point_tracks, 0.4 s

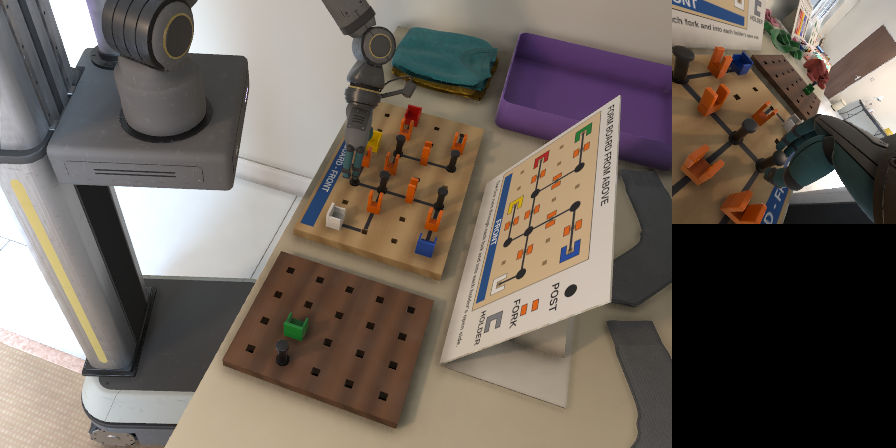R 37 -106 1088, -6 66 75, -28 71 -65, 27, tips 13 20 104, 17 59 106, 3 59 105. Base. Camera 1573, 6 -65 -76
0: (360.9, 114.1, 0.998)
1: (358.4, 157.7, 1.103)
2: (351.9, 174.0, 1.073)
3: (0.013, 0.020, 0.104)
4: (0.017, 0.059, 0.106)
5: (0.003, 0.059, 0.105)
base: (0.000, 0.000, 0.000)

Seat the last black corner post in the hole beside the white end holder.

0: (351.2, 121.9, 0.920)
1: (349.7, 168.1, 1.025)
2: (342.2, 186.0, 0.995)
3: (0.012, 0.020, 0.104)
